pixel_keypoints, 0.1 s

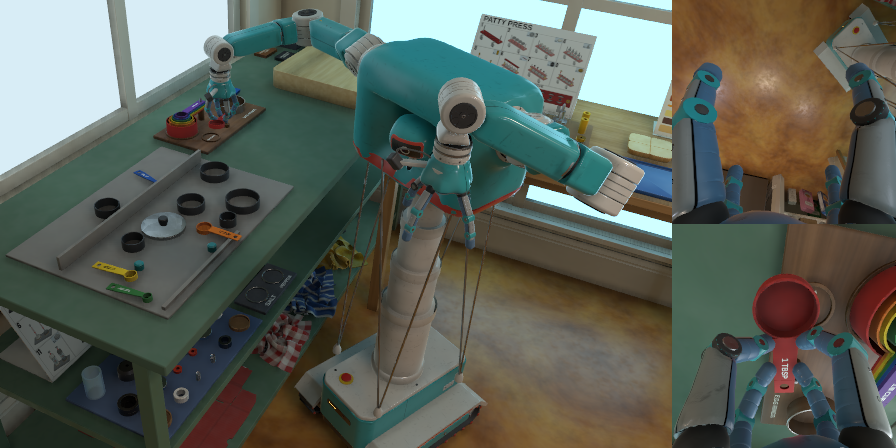R -348 -330 1971, -6 79 62, -50 -56 66, 27, tips 0 -20 123, 23 0 123, 0 21 122, -20 0 121. L 173 -5 1095, -8 81 58, -63 -49 60, 126, tips 0 73 123, 73 0 123, 0 -73 123, -73 0 123. Base. Camera 987, 7 -81 -58

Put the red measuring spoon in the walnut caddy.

R381283507386340509383332505t500510496i487500495m501492497r509500496 L612403500 B500500500
